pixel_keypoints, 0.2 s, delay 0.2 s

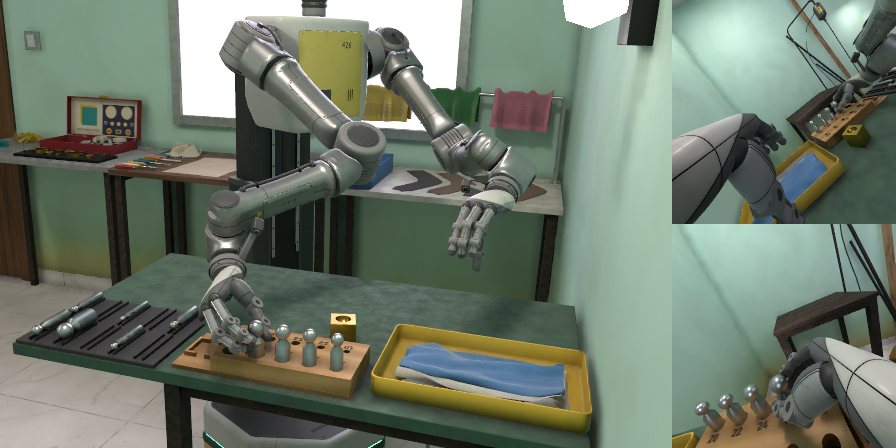R -125 177 1026, 65 67 -36, -60 16 -79, 24, tips 16 33 134, 25 73 135, 6 74 135, -11 47 60. L 234 58 1173, -28 95 -17, 43 28 86, 93, tips 10 4 133, 25 -106 136, 6 -106 136, -11 -107 132. Base. Camera 1303, 2 -96 -28

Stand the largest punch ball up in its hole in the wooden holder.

R376587500433658506407676494t498489500i500506500m501507500r500498509 L644453500636557502620534498t500500500m500500500r500500500 B500500500
